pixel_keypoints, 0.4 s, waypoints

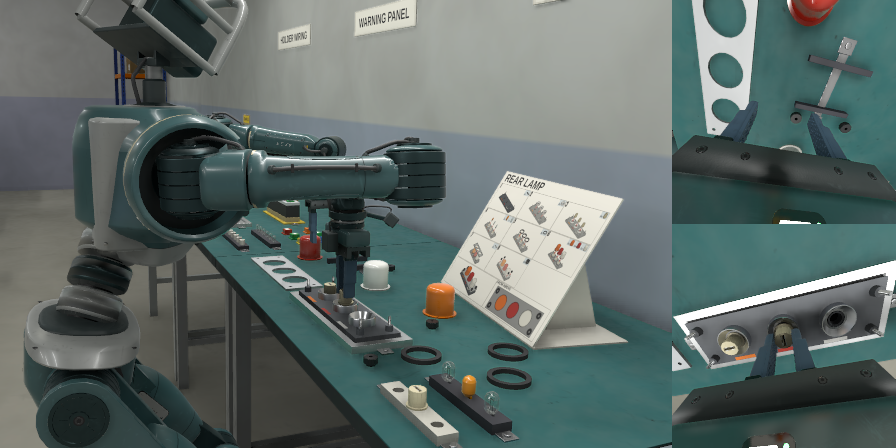R 18 123 1259, -2 98 19, 38 18 -91, 22. L -16 31 1600, -2 98 19, 93 -6 37, 70. Base. Camera 419, 2 -98 -19

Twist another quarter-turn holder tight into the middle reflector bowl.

R509512502505600500511608505 B500500500
